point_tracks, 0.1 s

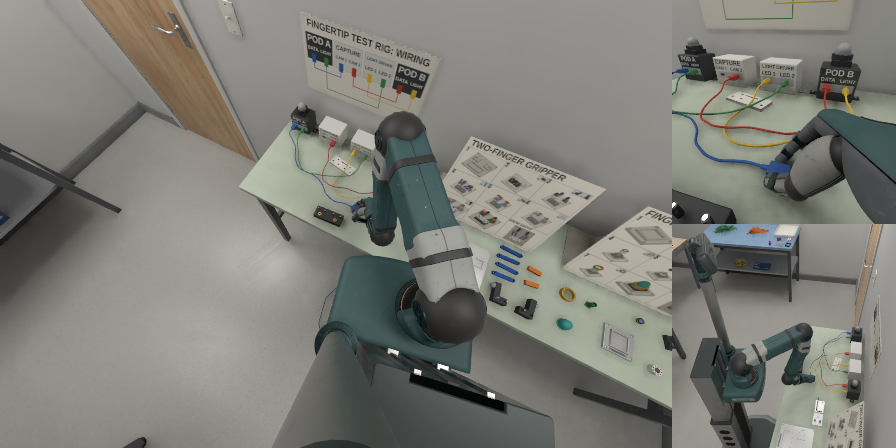R 80 -68 971, -56 -1 83, 48 -82 31, 6, tips 16 31 125, 16 61 126, 7 44 72. Base. Camera 894, 0 -36 -93
0: (374.8, 205.0, 0.871)
1: (353.0, 209.1, 0.966)
2: (355.8, 204.1, 0.975)
3: (0.016, 0.031, 0.125)
4: (0.016, 0.061, 0.126)
5: (0.007, 0.044, 0.072)
base: (0.000, 0.000, 0.000)

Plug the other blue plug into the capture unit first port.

0: (373.0, 202.0, 0.869)
1: (353.4, 208.6, 0.968)
2: (355.3, 204.6, 0.975)
3: (0.016, 0.039, 0.123)
4: (0.017, 0.053, 0.124)
5: (0.007, 0.043, 0.070)
